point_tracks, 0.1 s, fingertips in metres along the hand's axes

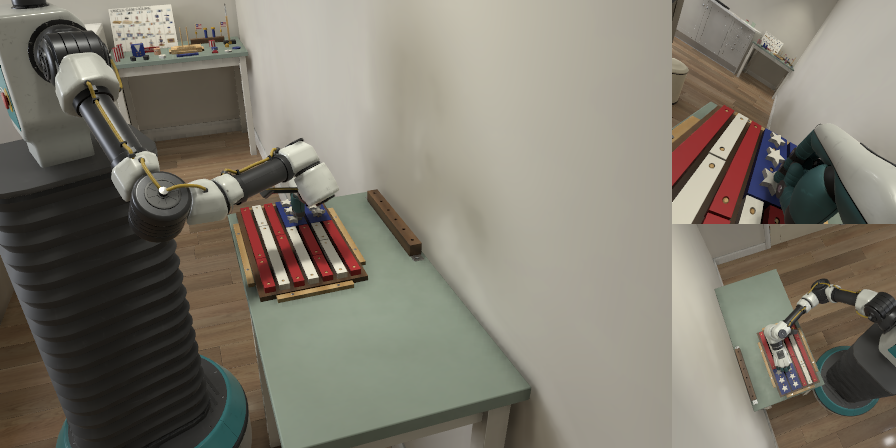R -94 -24 1308, -12 67 74, -18 -74 64, 0, tips 22 44 81, 17 50 125, 6 43 74, -10 40 66, -23 38 60. Base. Camera 663, -4 -87 -49
0: (299.1, 176.3, 1.219)
1: (296.3, 216.0, 1.301)
2: (295.2, 209.8, 1.314)
3 thumb: (0.022, 0.044, 0.081)
4 index: (0.017, 0.050, 0.125)
5 middle: (0.006, 0.043, 0.074)
6 ring: (-0.010, 0.040, 0.066)
7 little: (-0.023, 0.038, 0.060)
base: (0.000, 0.000, 0.000)

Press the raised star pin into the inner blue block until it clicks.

0: (298.3, 173.9, 1.215)
1: (295.5, 213.9, 1.297)
2: (294.4, 207.8, 1.310)
3 thumb: (0.021, 0.044, 0.080)
4 index: (0.017, 0.044, 0.123)
5 middle: (0.006, 0.043, 0.075)
6 ring: (-0.010, 0.040, 0.067)
